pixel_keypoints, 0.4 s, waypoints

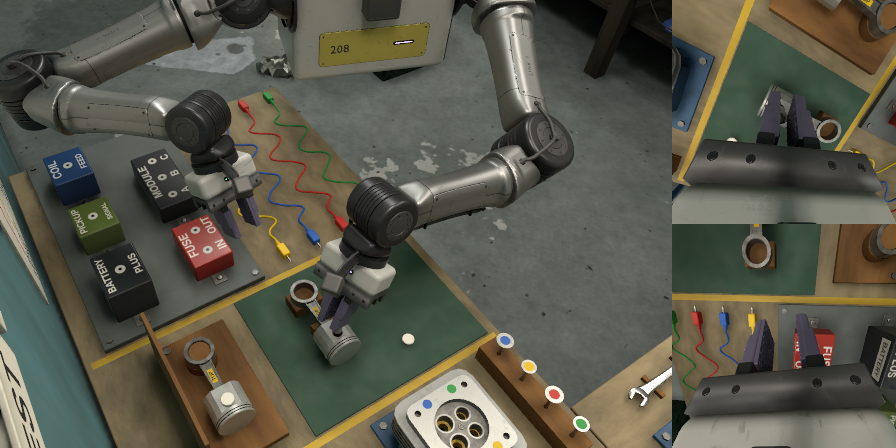R -149 -2 947, 28 84 47, -73 50 -47, 29. L -1 131 870, -36 85 38, -77 -50 40, 12. Base. Camera 852, 4 -66 -75

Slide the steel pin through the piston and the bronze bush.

R376395500 L529536508493633505503644510 B500500500
